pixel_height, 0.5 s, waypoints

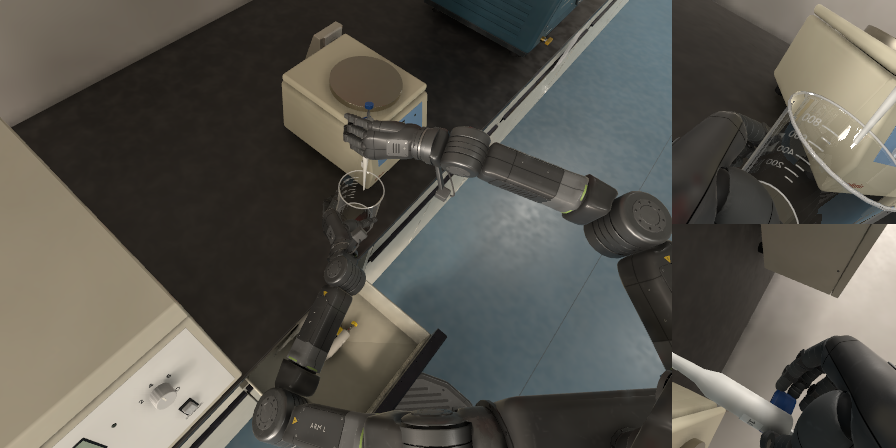R 106 605 568, -31 37 87, -93 5 -36, 38, tips 14 20 124, 20 74 125, 4 73 125, -12 67 122, -28 86 110. L 112 855 533, 57 36 74, 79 0 -61, 96, tips 16 12 123, 21 -105 125, 5 -101 126, -12 -97 122, -28 -97 106. Camera 1114, 7 87 49, 100 -8 0

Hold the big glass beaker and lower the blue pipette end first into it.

R360160408485500495485t504543483i500472491m501484495r500500500 L353206258500500500488t497460501i499532504m500520500r500509501l500498500
